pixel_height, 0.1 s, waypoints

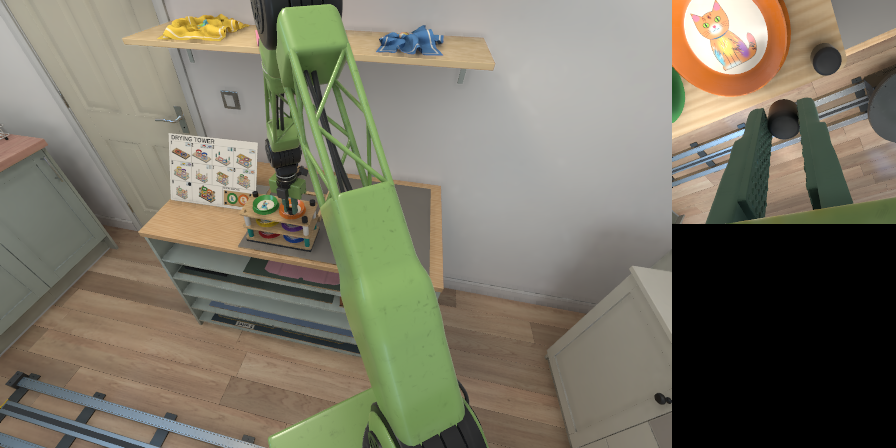R -156 717 802, 0 100 -1, 92 0 -38, 21. Base. Camera 921, 0 69 72, 100 0 0

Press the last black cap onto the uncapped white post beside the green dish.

R270207205501516501489 B500500500
